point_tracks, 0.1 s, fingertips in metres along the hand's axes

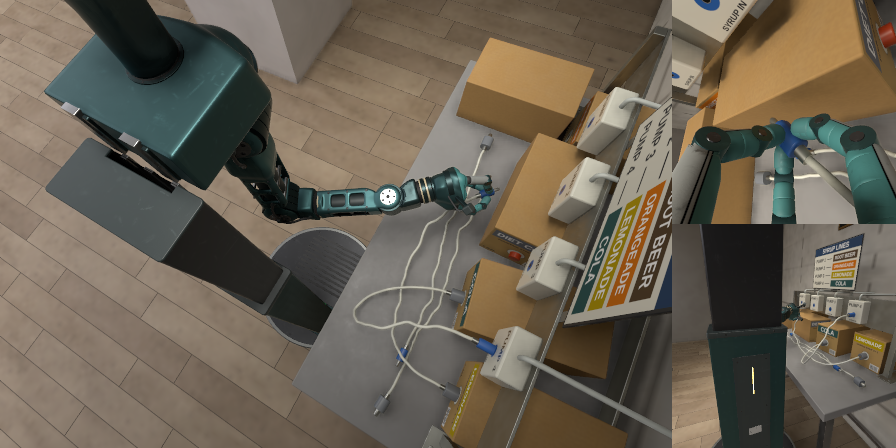R 366 -78 901, 92 4 38, -36 43 83, 12, tips 0 -8 147, 14 8 150, -16 9 151. Base. Camera 1028, -11 -33 -94
0: (445.4, 187.4, 0.855)
1: (489.7, 187.8, 0.888)
2: (480.7, 194.3, 0.914)
3 thumb: (0.000, -0.008, 0.147)
4 index: (0.014, 0.008, 0.150)
5 middle: (-0.016, 0.009, 0.151)
base: (0.000, 0.000, 0.000)

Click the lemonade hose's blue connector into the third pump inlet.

0: (446.0, 189.1, 0.835)
1: (494.8, 195.3, 0.855)
2: (482.8, 202.4, 0.889)
3 thumb: (-0.001, 0.002, 0.142)
4 index: (-0.026, -0.008, 0.115)
5 middle: (0.025, -0.010, 0.113)
